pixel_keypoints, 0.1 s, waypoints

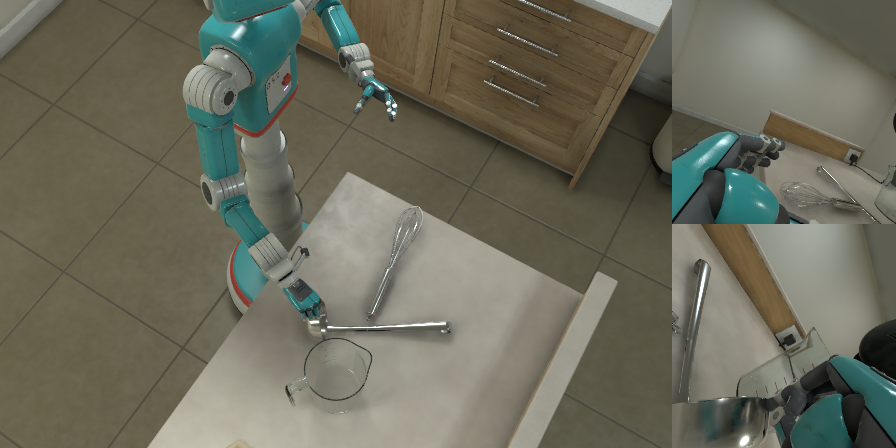R -40 183 1475, 22 73 65, 67 37 -64, 0, tips 14 29 53, 11 32 82, 4 29 49, -6 26 44, -14 26 40. L 82 -243 1614, -24 91 -34, -96 -16 24, 63, tips 10 8 81, 14 -69 82, 3 -70 83, -8 -70 80, -19 -69 68. Camera 2390, -1 -47 -88

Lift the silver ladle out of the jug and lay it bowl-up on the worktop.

R465576499476635499483642499t501501501i499500500m500500500r500500500l500500500 L548265500518330500555337500
